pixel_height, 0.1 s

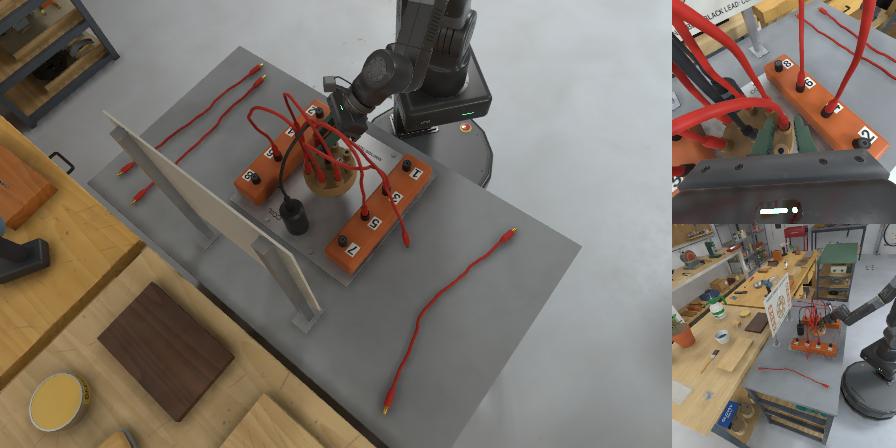R -117 846 606, -68 71 -19, -27 0 96, 28. Base. Camera 981, -9 90 42, 100 10 0

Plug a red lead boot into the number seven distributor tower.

R320140136500500500500
